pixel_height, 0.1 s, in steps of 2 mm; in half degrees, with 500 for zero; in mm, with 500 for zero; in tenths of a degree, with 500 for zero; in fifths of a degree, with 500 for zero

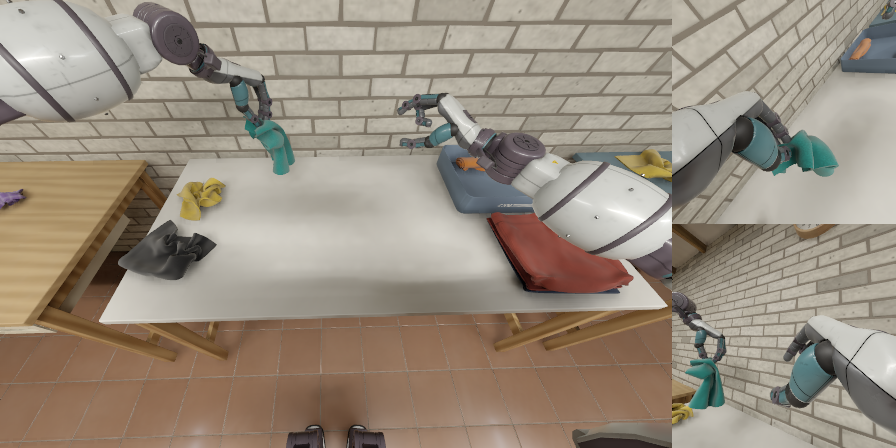R 178 328 576, -78 48 41, -13 -76 64, 35, tips 22 20 154, 22 96 155, 9 54 93. L -212 347 636, 11 99 -1, -50 5 -86, 3, tips 21 -50 151, 31 -73 155, 6 -75 155. Base. Head 0 52. Camera 1481, 0 79 62, 100 0 0

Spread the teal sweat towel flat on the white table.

R405125575521489495485t500508499i501491499m500500498 L260110582500501498497t503474489i498521491m500511495 B500500500 E500500
